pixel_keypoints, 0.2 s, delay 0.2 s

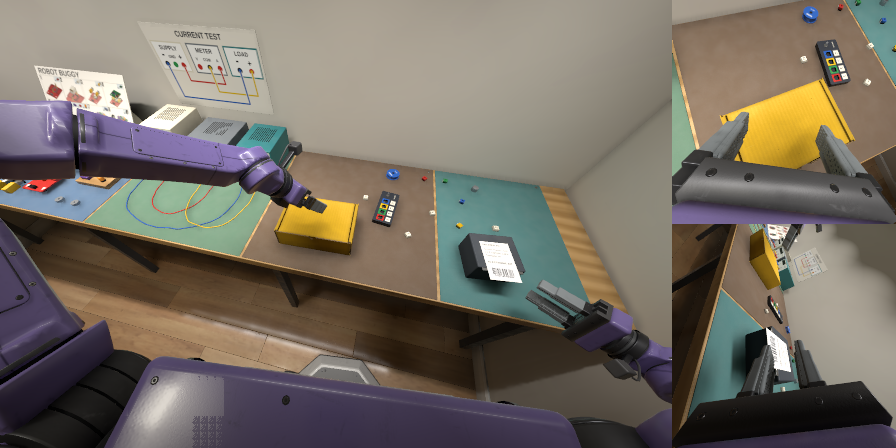R 458 154 504, -64 -53 56, 6 -75 -66, 30. L -77 -72 624, 39 15 91, 73 55 -40, 94. Base. Camera 1462, 0 -59 -81

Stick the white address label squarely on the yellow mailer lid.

R778673496699616495713600492 L437405539475457503460420525
